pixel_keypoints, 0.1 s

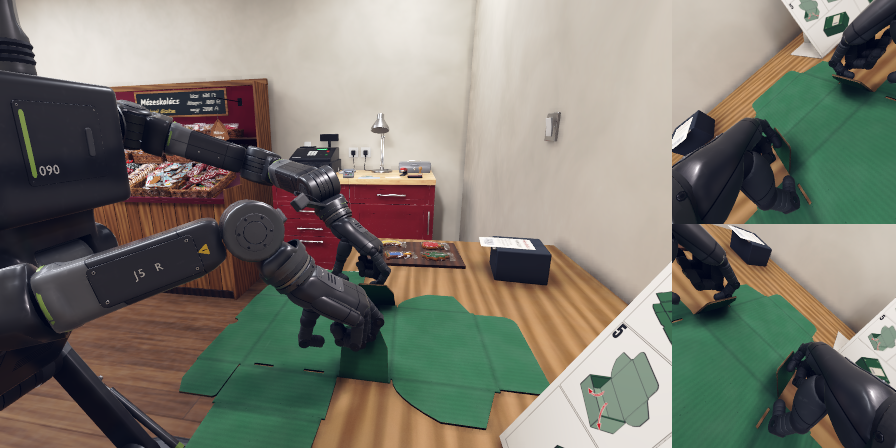R 7 177 501, 3 93 37, 100 -5 6, 28, tips 16 17 107, 16 76 108, 6 44 75, -10 40 66, -21 39 60. L 46 125 685, -2 99 14, -89 -8 45, 28, tips 16 -16 107, 16 -75 108, 6 -43 74, -10 -40 66, -21 -39 60. Base. Camera 1189, -2 -97 -25

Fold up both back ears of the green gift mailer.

R504592540490695542524686552t500499500i499502500m500500500r500501500l501500499 L523524490509611487534619473t500501500i500497500m500500500r500500500l500500500
